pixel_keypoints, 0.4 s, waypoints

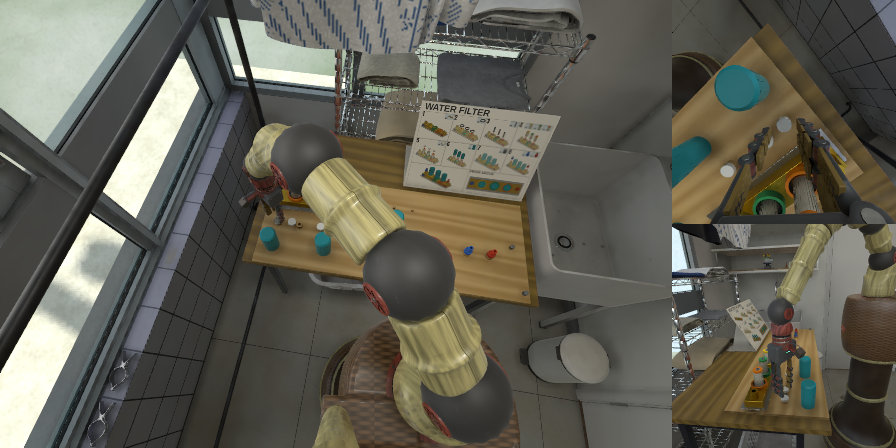R -209 -37 1116, 0 44 90, -68 -66 33, 41. Base. Camera 1069, 1 -44 -90

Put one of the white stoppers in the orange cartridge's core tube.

R435464528446498525435481525 B500500500
